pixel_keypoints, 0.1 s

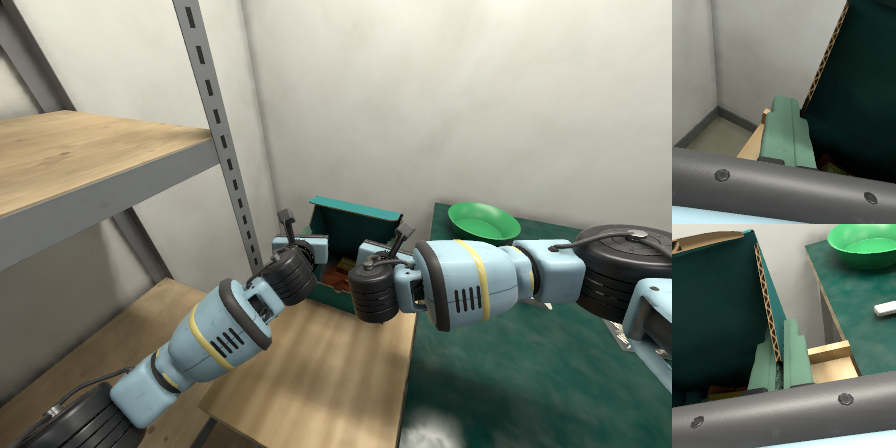R 137 46 556, 38 -27 88, 91 25 -32, 3. L -69 19 604, 4 -33 94, 100 2 -3, 0. Base. Head -8 36. Camera 526, 0 -81 -59

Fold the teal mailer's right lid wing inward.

R548565504553528504565534500 L463543501475511501467511501 B500500500
